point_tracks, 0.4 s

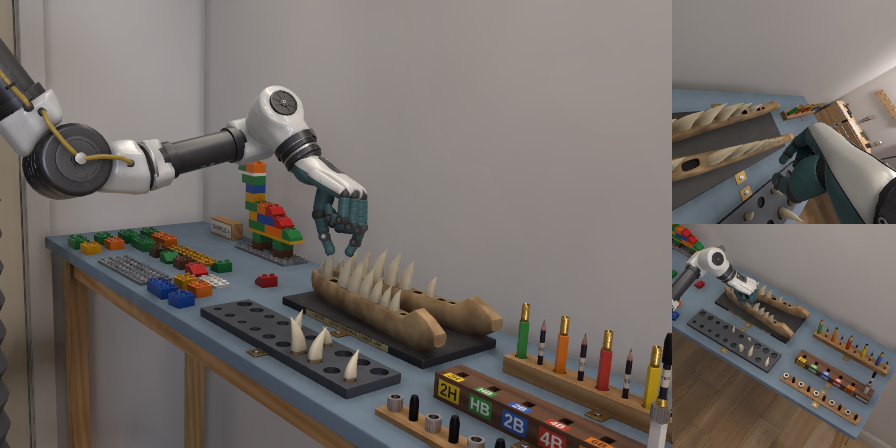R 6 35 1113, -3 100 3, 95 4 -30, 6, tips 15 32 124, 15 62 125, 6 43 74, -10 40 66, -21 39 60. Base. Camera 1195, 4 -98 -20
0: (341.4, 165.9, 1.109)
1: (330.8, 245.7, 1.117)
2: (347.1, 246.6, 1.109)
3: (0.015, 0.032, 0.124)
4: (0.015, 0.062, 0.125)
5: (0.006, 0.043, 0.074)
6: (-0.010, 0.040, 0.066)
7: (-0.021, 0.039, 0.060)
base: (0.000, 0.000, 0.000)

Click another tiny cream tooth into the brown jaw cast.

0: (338.5, 198.1, 1.053)
1: (323.9, 279.8, 1.073)
2: (335.8, 283.3, 1.053)
3: (0.015, 0.031, 0.124)
7: (-0.021, 0.039, 0.059)
